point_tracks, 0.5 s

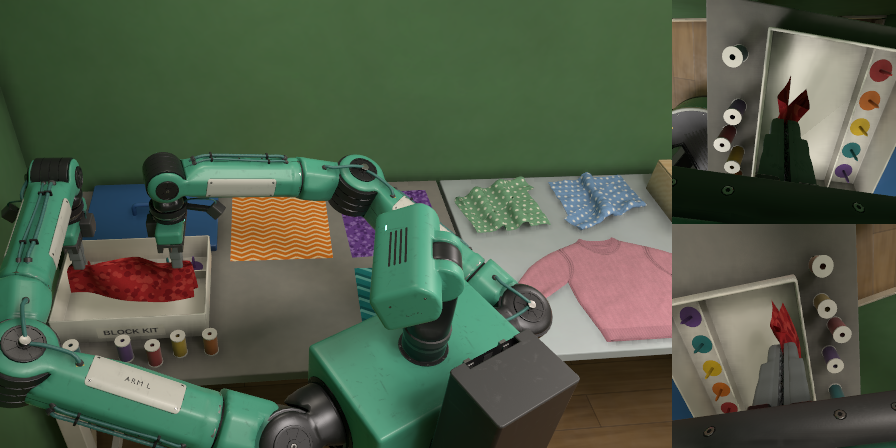R -318 73 1310, -5 75 66, 10 66 -74, 2. L -506 74 1291, -6 75 66, -10 -66 74, 2. Base. Camera 1136, 5 -75 -66
0: (169.2, 213.8, 1.231)
1: (176.7, 255.5, 1.319)
2: (175.9, 263.2, 1.302)
10: (65.1, 214.6, 1.211)
11: (79.2, 256.7, 1.299)
12: (77.1, 264.6, 1.283)
base: (0.000, 0.000, 0.000)

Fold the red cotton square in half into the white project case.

0: (171.4, 228.8, 1.258)
1: (178.6, 269.0, 1.345)
2: (177.9, 276.1, 1.330)
10: (69.6, 230.8, 1.236)
11: (83.3, 270.5, 1.325)
12: (80.9, 279.6, 1.306)
